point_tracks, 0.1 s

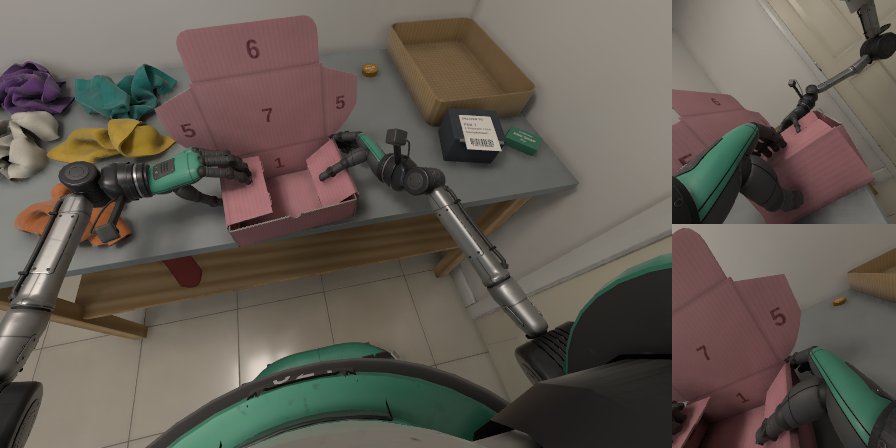R -18 -146 600, -91 14 39, 7 -87 49, 96, tips 20 -10 123, 21 105 125, 4 106 125, -12 107 122, -28 104 102. L -206 -67 544, 62 21 76, -72 53 44, 68, tips 15 -7 125, 21 -88 126, 4 -91 125, -12 -87 122, -28 -90 109. Base. Camera 1285, 2 -51 -86
0: (380.0, 142.5, 0.553)
1: (324.4, 177.4, 0.572)
2: (328.9, 137.6, 0.628)
3: (0.020, -0.010, 0.123)
4: (0.021, 0.105, 0.125)
5: (0.004, 0.106, 0.125)
6: (-0.012, 0.107, 0.122)
7: (-0.028, 0.104, 0.102)
10: (166.1, 167.7, 0.453)
11: (219.9, 202.0, 0.563)
12: (244.3, 175.9, 0.524)
13: (0.015, -0.007, 0.125)
14: (0.021, -0.088, 0.126)
15: (0.004, -0.091, 0.125)
16: (-0.012, -0.087, 0.122)
17: (-0.028, -0.090, 0.109)
base: (0.000, 0.000, 0.000)

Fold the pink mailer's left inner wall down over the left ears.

0: (379.5, 144.4, 0.558)
1: (324.4, 178.9, 0.577)
2: (328.7, 138.8, 0.632)
3: (0.013, -0.007, 0.123)
4: (0.021, 0.106, 0.124)
7: (-0.028, 0.105, 0.102)
10: (173.0, 165.4, 0.455)
11: (220.6, 202.0, 0.566)
12: (247.2, 179.1, 0.535)
13: (0.016, -0.009, 0.125)
14: (0.021, -0.084, 0.125)
15: (0.004, -0.089, 0.125)
16: (-0.012, -0.085, 0.122)
17: (-0.028, -0.087, 0.109)
